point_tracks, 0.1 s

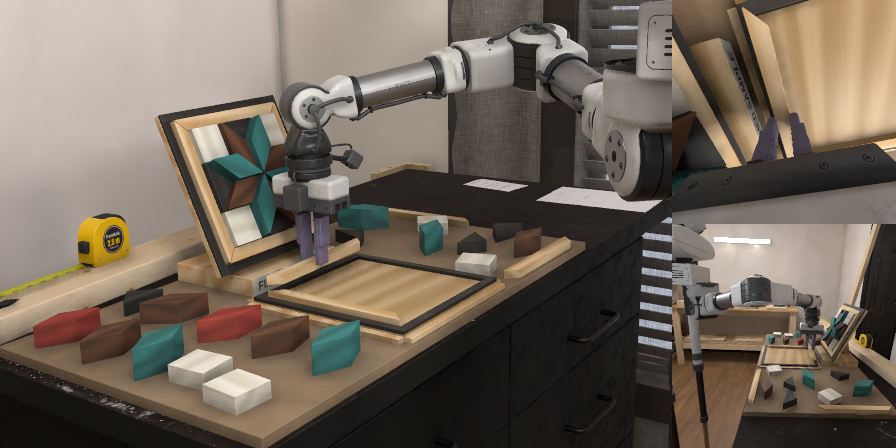R -33 46 1388, 5 97 25, 80 11 -59, 18. Base. Camera 460, -4 -97 -25
0: (308.7, 175.4, 1.357)
1: (303.3, 252.0, 1.399)
2: (323.2, 255.4, 1.377)
base: (0.000, 0.000, 0.000)

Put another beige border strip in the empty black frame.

0: (309.6, 179.3, 1.359)
1: (305.6, 256.1, 1.398)
2: (321.4, 258.9, 1.381)
